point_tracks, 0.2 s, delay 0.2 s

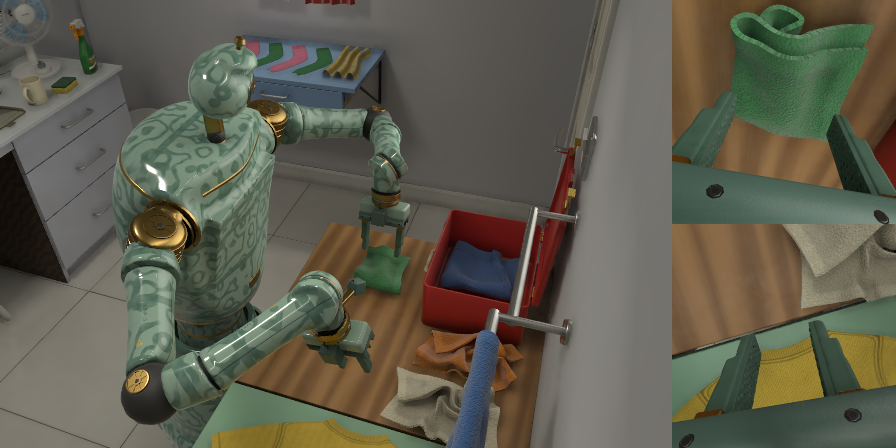R 33 253 1100, 31 64 70, 89 6 -45, 39. L 110 57 1468, -4 90 44, 91 21 -36, 72. Base. Camera 1026, -4 -79 -61
0: (332.4, 327.8, 1.016)
1: (338.8, 359.3, 1.113)
2: (368.3, 364.5, 1.087)
10: (384.1, 201.3, 1.416)
11: (398.3, 250.9, 1.452)
12: (362.9, 242.2, 1.485)
base: (0.000, 0.000, 0.000)

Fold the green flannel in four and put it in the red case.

0: (332.4, 327.8, 1.016)
1: (338.8, 359.4, 1.114)
2: (368.3, 364.6, 1.087)
10: (382.9, 203.3, 1.408)
11: (396.4, 253.4, 1.442)
12: (364.6, 242.5, 1.486)
